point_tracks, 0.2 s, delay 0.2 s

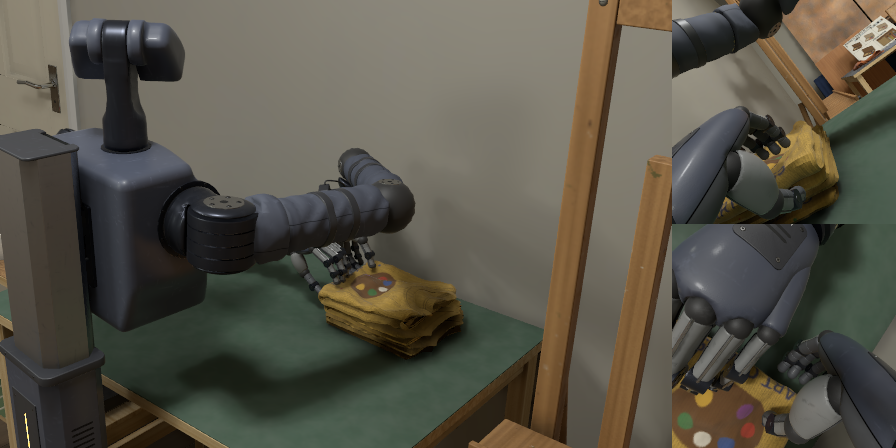R 53 93 1843, 45 89 -6, -63 36 69, 48, tips 15 15 124, 21 78 125, 4 78 125, -13 78 122, -28 80 109. L -16 124 1763, 52 84 -14, -56 47 68, 47, tips 15 -16 124, 21 -78 125, 4 -78 126, -12 -78 121, -28 -80 109. Base. Camera 858, 3 -92 -38
0: (334.7, 216.5, 1.850)
1: (370.2, 261.1, 1.820)
2: (349.8, 271.5, 1.866)
3: (0.015, 0.015, 0.124)
4: (0.021, 0.078, 0.125)
5: (0.004, 0.078, 0.125)
6: (-0.013, 0.078, 0.122)
7: (-0.028, 0.080, 0.109)
10: (297.1, 234.2, 1.780)
11: (318.4, 290.2, 1.785)
12: (336.7, 276.4, 1.740)
13: (0.015, -0.016, 0.124)
14: (0.021, -0.078, 0.125)
15: (0.004, -0.078, 0.126)
16: (-0.012, -0.078, 0.121)
17: (-0.028, -0.080, 0.109)
base: (0.000, 0.000, 0.000)

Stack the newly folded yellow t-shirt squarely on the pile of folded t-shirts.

0: (333.7, 213.6, 1.851)
1: (369.0, 258.1, 1.821)
2: (348.8, 268.5, 1.867)
5: (0.004, 0.079, 0.125)
10: (295.8, 231.4, 1.781)
11: (317.1, 287.3, 1.786)
12: (335.3, 273.6, 1.741)
15: (0.004, -0.078, 0.125)
17: (-0.027, -0.080, 0.109)
